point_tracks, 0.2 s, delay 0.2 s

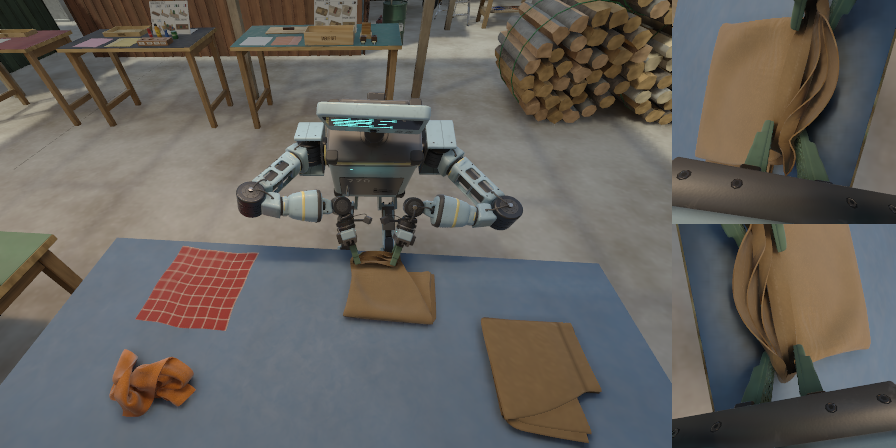R 78 131 1125, 31 94 12, -7 15 -99, 24. L 207 134 1111, -32 94 14, 8 -12 99, 26. Base. Camera 1736, -4 -69 -72
0: (346.4, 228.0, 1.111)
1: (356.2, 257.2, 1.147)
2: (356.2, 260.3, 1.103)
10: (403.5, 229.1, 1.095)
11: (391.2, 258.5, 1.134)
12: (392.6, 261.5, 1.089)
base: (0.000, 0.000, 0.000)

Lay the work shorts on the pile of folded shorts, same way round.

0: (346.1, 223.7, 1.110)
1: (355.8, 250.6, 1.165)
2: (355.8, 255.8, 1.117)
10: (403.7, 224.9, 1.094)
11: (391.3, 252.2, 1.151)
12: (392.6, 257.1, 1.103)
